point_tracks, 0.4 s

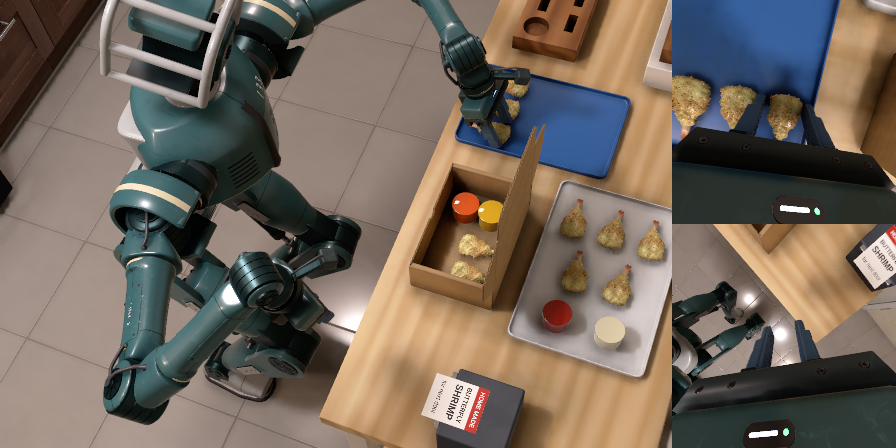R -28 130 1516, 39 26 88, 61 65 -46, 30. L 318 -183 1882, 42 58 70, -41 81 -42, 52. Base. Camera 1563, -11 -51 -85
0: (283.6, 291.0, 1.410)
1: (307.4, 295.3, 1.527)
2: (326.9, 317.4, 1.504)
10: (479.5, 86.8, 1.798)
11: (492.9, 143.1, 1.867)
12: (505.5, 114.7, 1.897)
base: (0.000, 0.000, 0.000)

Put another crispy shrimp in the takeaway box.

10: (479.4, 86.9, 1.799)
11: (493.1, 142.6, 1.867)
12: (505.2, 115.4, 1.897)
